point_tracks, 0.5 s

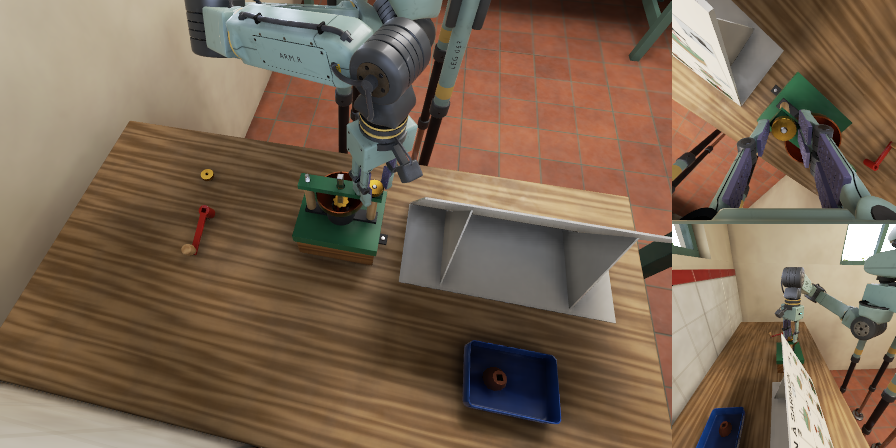R 66 -67 619, 3 46 89, -88 43 -20, 37. Base. Camera 725, -2 -46 -89
0: (379.6, 137.1, 0.512)
1: (387.9, 177.2, 0.625)
2: (359.3, 190.9, 0.613)
base: (0.000, 0.000, 0.000)

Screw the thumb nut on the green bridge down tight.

0: (379.6, 136.8, 0.512)
1: (382.7, 178.4, 0.624)
2: (364.4, 189.3, 0.614)
